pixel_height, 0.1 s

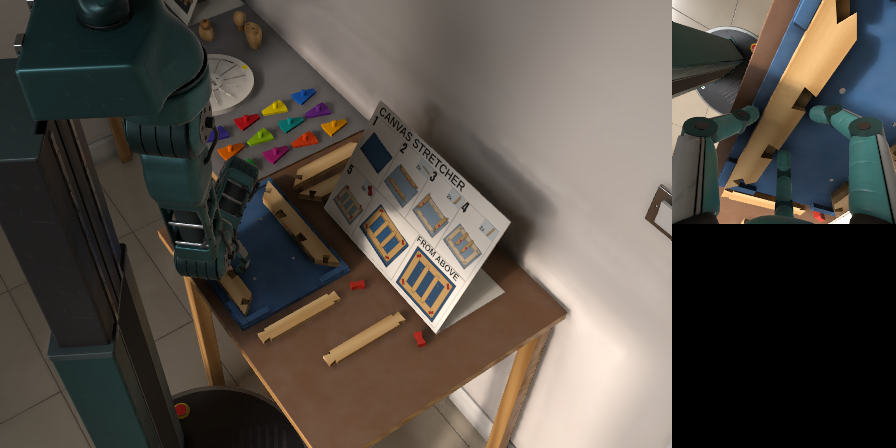R -243 1423 1094, 2 100 2, 83 -3 55, 69, tips 0 -42 153, 37 21 152, -37 21 152. Base. Camera 1457, 0 76 64, 100 0 0

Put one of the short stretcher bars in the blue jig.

R221255049500501500501t500499500i500500500m499501500 B500500500
